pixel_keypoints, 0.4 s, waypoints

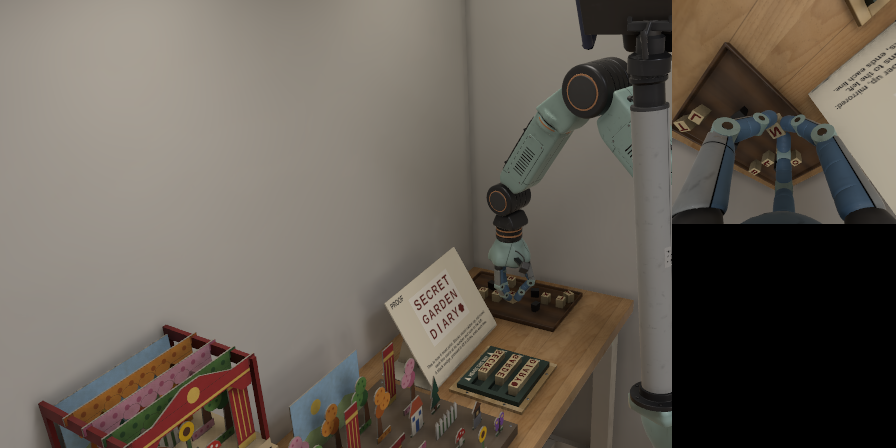R 411 167 1745, 10 91 40, -93 -5 36, 11, tips 0 -18 147, 3 2 146, -17 9 146. Base. Camera 943, -10 -92 -39

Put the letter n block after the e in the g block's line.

R669582418674653423665654418t500504498i496497497m505495497
